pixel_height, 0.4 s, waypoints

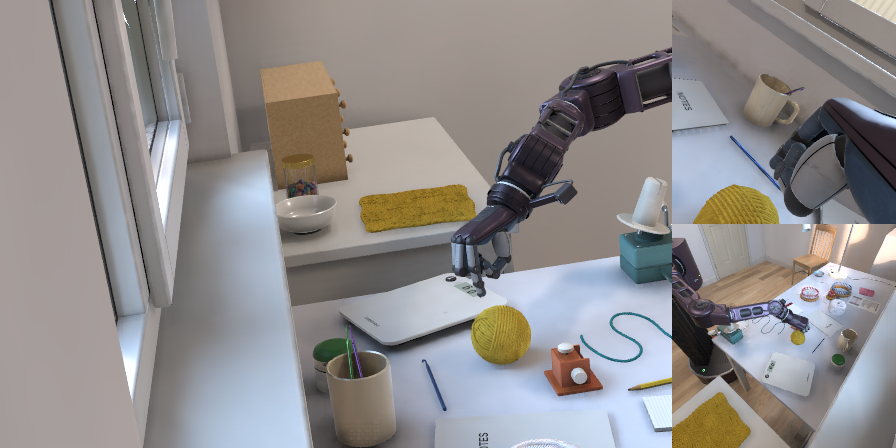R 124 593 1375, -13 93 -34, -86 -27 -43, 0, tips 18 37 67, 15 41 104, 5 37 62, -8 34 56, -19 32 50. Camera 705, -4 33 94, 99 12 0

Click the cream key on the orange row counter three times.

R557293127541469490500t500500500i500500500m500500500r500500500l500500500
